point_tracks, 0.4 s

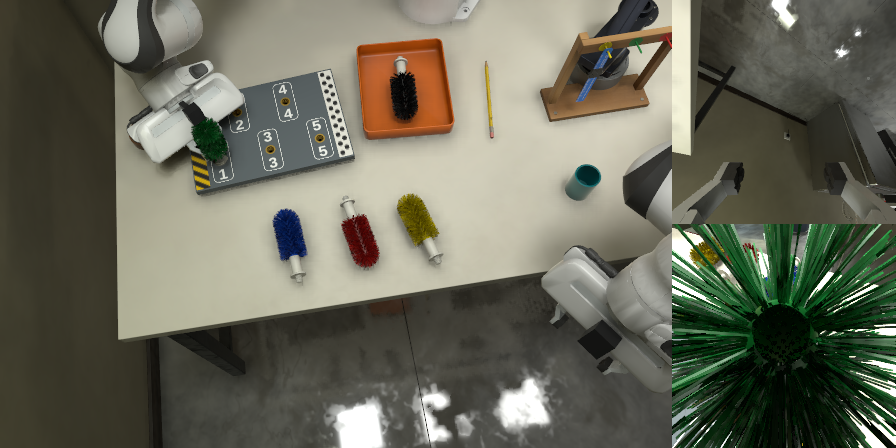R -224 -137 1098, 57 79 23, -77 61 -19, 17. L 340 162 824, -29 56 78, 67 70 -26, 70. Camera 1013, -6 -37 -93
0: (171.0, 93.0, 1.070)
1: (220.6, 142.2, 1.101)
2: (204.1, 154.1, 1.094)
10: (642.5, 300.8, 0.731)
11: (608.4, 365.8, 0.812)
12: (557.6, 316.7, 0.836)

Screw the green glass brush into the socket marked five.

0: (148.3, 116.5, 1.053)
1: (213.1, 143.1, 1.100)
2: (205.0, 159.0, 1.089)
10: (642.5, 300.7, 0.731)
11: (608.3, 365.7, 0.812)
12: (557.6, 316.5, 0.835)
